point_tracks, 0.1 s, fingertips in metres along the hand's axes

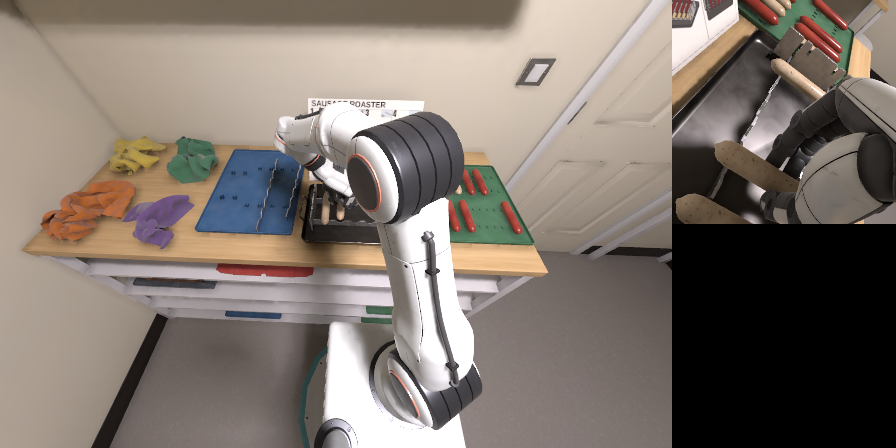R 17 -76 812, -3 60 80, 100 6 0, 21, tips 22 46 177, 34 88 178, 9 88 178, -15 61 80, -31 59 72. Base. Head 3 53. Camera 1535, 0 -60 -80
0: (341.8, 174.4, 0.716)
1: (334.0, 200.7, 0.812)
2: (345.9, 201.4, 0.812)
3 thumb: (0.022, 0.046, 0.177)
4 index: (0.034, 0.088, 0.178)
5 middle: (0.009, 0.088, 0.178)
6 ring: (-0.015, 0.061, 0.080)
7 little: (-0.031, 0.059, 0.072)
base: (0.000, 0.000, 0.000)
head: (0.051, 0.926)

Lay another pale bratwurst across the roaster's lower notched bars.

0: (341.2, 179.7, 0.734)
1: (335.7, 204.9, 0.830)
2: (343.2, 205.3, 0.830)
3 thumb: (0.023, 0.059, 0.173)
4 index: (0.033, 0.081, 0.176)
5 middle: (0.009, 0.082, 0.176)
6 ring: (-0.014, 0.060, 0.079)
7 little: (-0.030, 0.059, 0.072)
